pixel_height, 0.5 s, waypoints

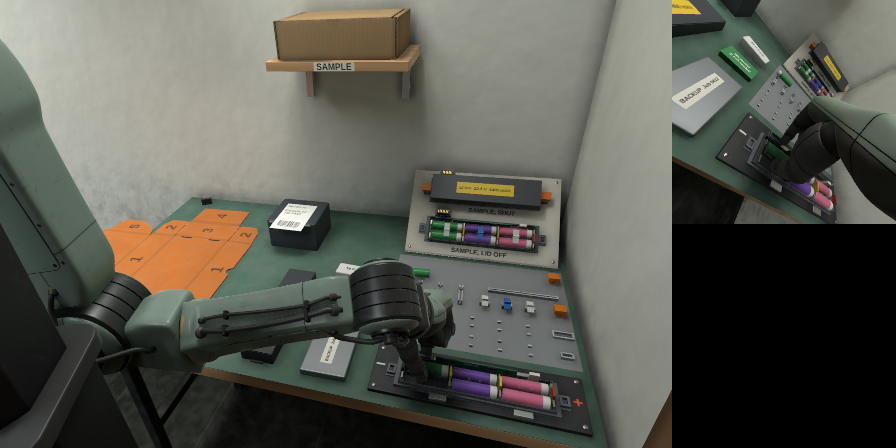R 105 536 474, 21 98 -4, 33 -4 94, 15, tips 19 32 149, 20 81 150, 8 52 88, -13 49 78. Base. Camera 578, -3 51 86, 100 6 0

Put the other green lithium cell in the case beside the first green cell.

R423315067506497519499t500500500i499500500m499500502r500500502 B500500500
